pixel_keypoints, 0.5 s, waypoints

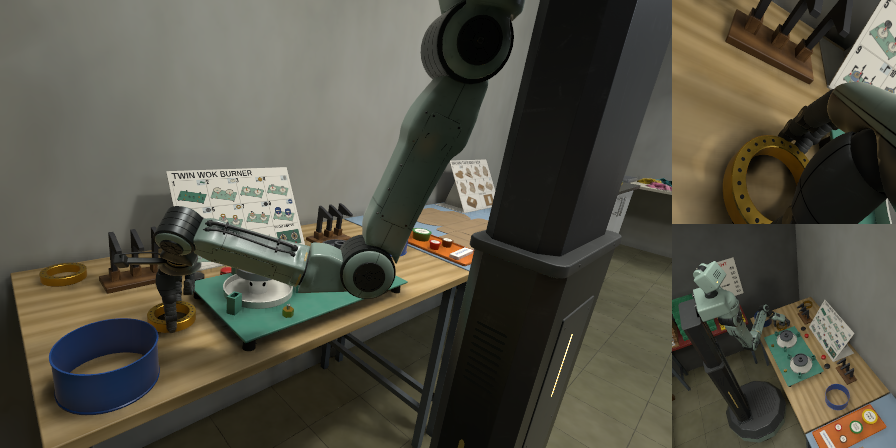R -364 192 845, -10 95 30, -37 -31 87, 93, tips 20 2 149, 31 115 152, 8 113 150, -13 48 73. Base. Camera 503, 10 -95 -30

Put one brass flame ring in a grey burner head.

R355489495356581503355554488t500517500i500497501m500485499r500502495 B500500500
